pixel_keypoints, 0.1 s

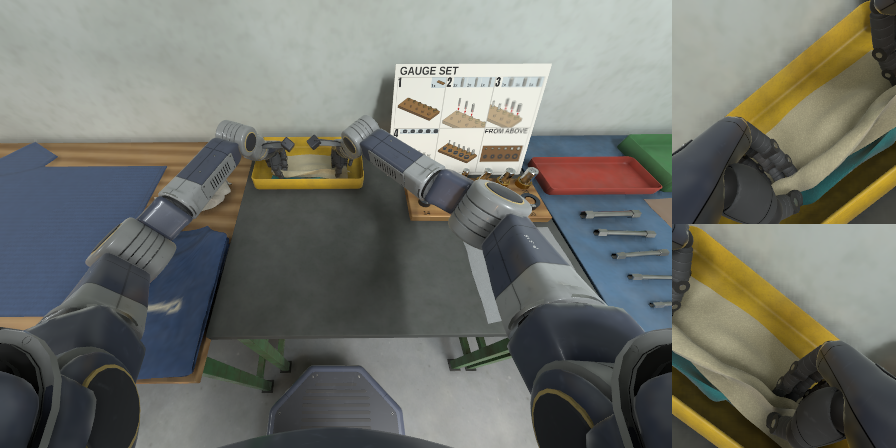R 3 -166 798, -11 58 81, -14 -81 56, 11, tips 15 33 125, 21 58 126, 4 59 126, -13 59 122, -28 62 109. L -167 -162 801, 10 57 81, -14 82 -56, 12, tips 16 -31 125, 21 -56 126, 4 -60 126, -13 -61 122, -28 -62 109. Base. Head 0 54. Camera 582, 0 -58 -82

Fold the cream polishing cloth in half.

R505369500501422504499415496t500506499i500493499m500494499r500494500l500494500 L434372500444424505446417496t499495500i500507499m500505500r500505500l500506500
